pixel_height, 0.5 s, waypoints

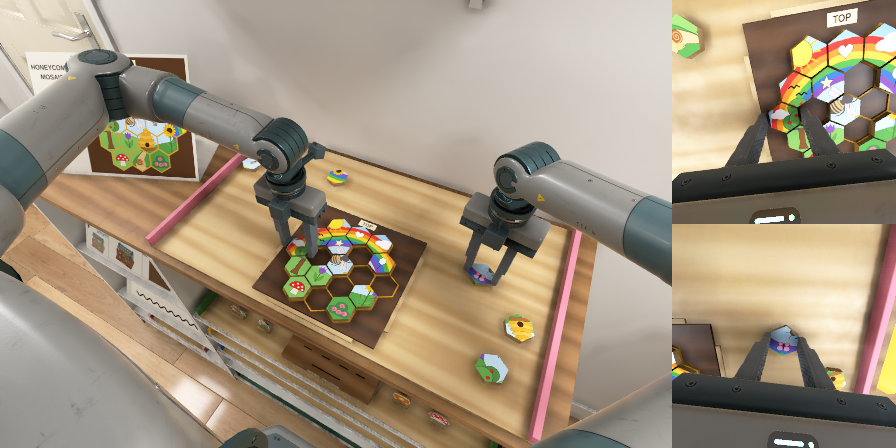R 259 643 422, 0 100 0, 79 0 -61, 45. L -106 641 496, 0 100 0, 87 0 -49, 56. Base. Camera 674, -3 76 65, 100 4 0

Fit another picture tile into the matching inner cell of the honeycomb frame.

R480262054500512500490 L297235054500513500500 B500500500
